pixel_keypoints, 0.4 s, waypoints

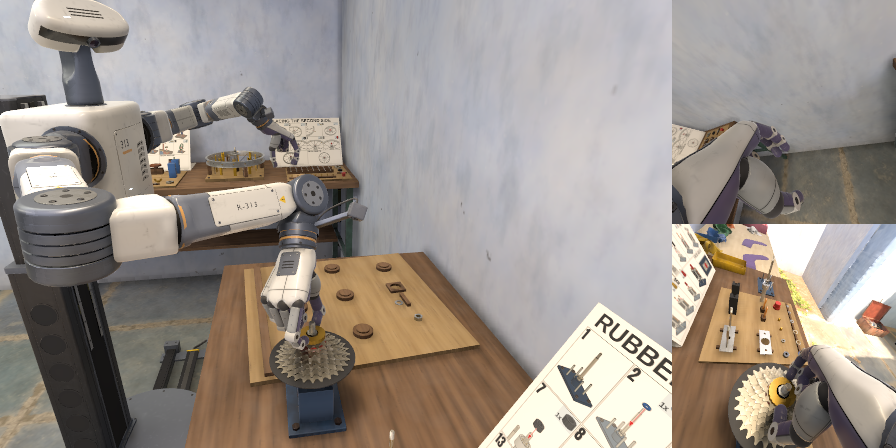R -38 176 618, 21 93 29, -33 35 -88, 21, tips 15 21 107, 17 71 107, 6 44 67, -10 41 60, -21 41 54. L -172 -208 1330, 1 93 36, -81 22 -54, 55, tips 15 -12 124, 24 -82 125, 7 -82 125, -10 -40 66, -21 -39 59. Base. Camera 526, 0 -93 -36

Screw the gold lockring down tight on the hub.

R457569487478659497475681500t500500500i500500500m500500500r500500500l500499500 L446352500437409498459404502t500500500i500500500m500500500r500500500l500499500 B500501500
